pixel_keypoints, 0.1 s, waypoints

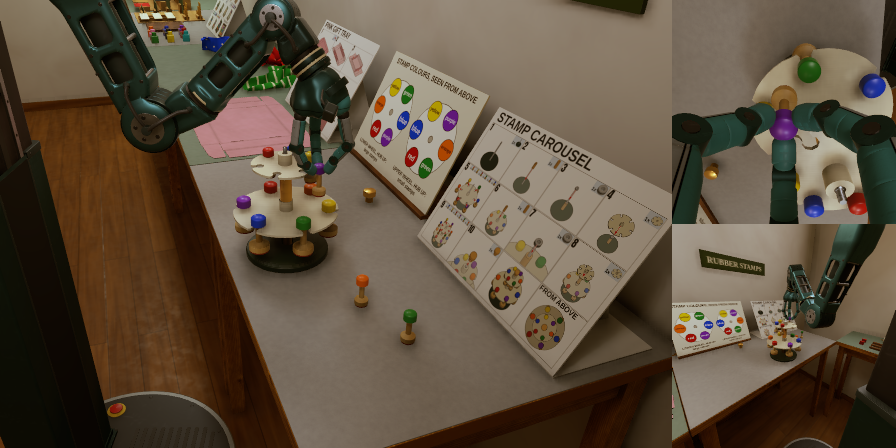R -28 -101 951, -2 87 49, -95 -18 27, 15, tips 0 -16 152, 13 8 152, -14 8 152. Base. Camera 1451, 2 -87 -49

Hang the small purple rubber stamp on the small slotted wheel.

R480304501484409503474406499t500506497i491495495m509494496 B500500500
